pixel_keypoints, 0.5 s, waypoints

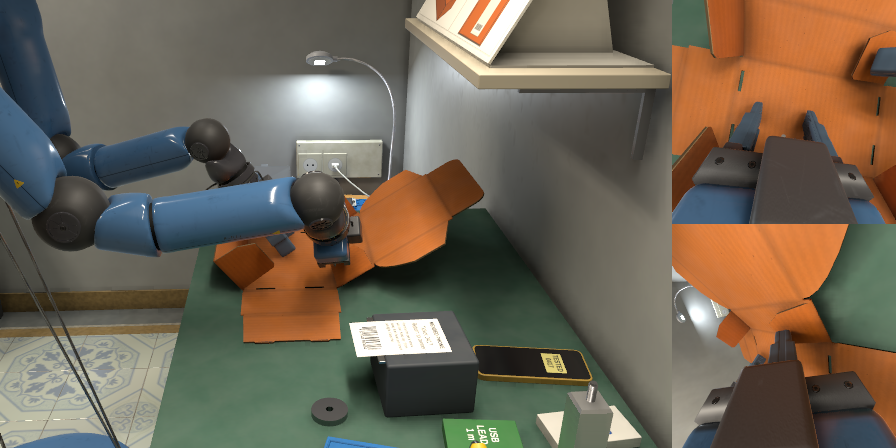R 7 47 1148, 15 35 92, 5 93 -36, 0. L -91 27 1252, 55 75 37, 8 39 -92, 60. Base. Camera 542, 1 -92 -40

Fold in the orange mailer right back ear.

R456500423467522434468540435 L410455504449546505448518504 B500500500
